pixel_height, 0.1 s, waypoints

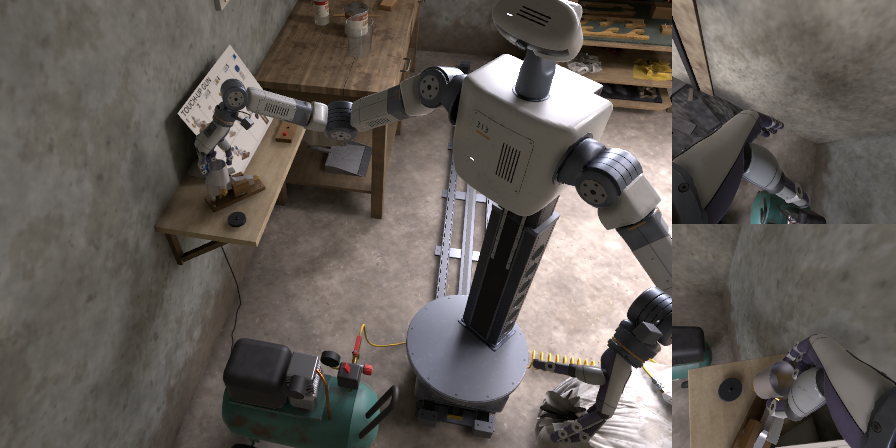R -378 1007 1146, 1 100 1, -82 1 -57, 38, tips 15 10 124, 15 83 125, 6 43 74, -10 40 65, -22 39 59. L 328 863 374, -88 47 10, -15 -46 87, 96, tips 15 12 123, 21 -106 124, 4 -106 125, -13 -107 122, -28 -104 102. Base. Camera 1215, -3 74 67, 100 3 0

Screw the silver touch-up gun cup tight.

R216166208499417500492t500505500i500495500m500500500r500500500l500500500 L549399352500499499500 B500500500
